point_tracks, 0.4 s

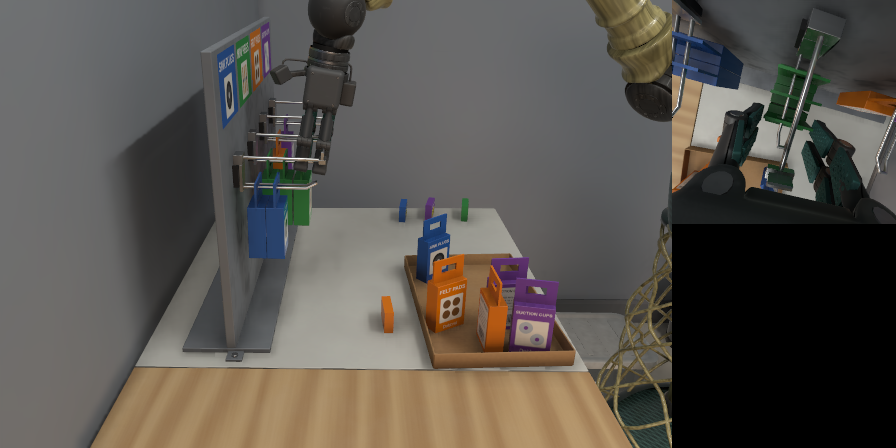R -38 -111 1009, -17 91 38, 4 -38 92, 62. Camera 522, -1 -92 -38
0: (323.7, 82.3, 0.963)
1: (309.7, 162.6, 0.971)
2: (313.5, 148.5, 1.047)

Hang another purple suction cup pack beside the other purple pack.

0: (333.8, 80.5, 0.962)
1: (319.6, 160.9, 0.970)
2: (322.8, 146.9, 1.046)
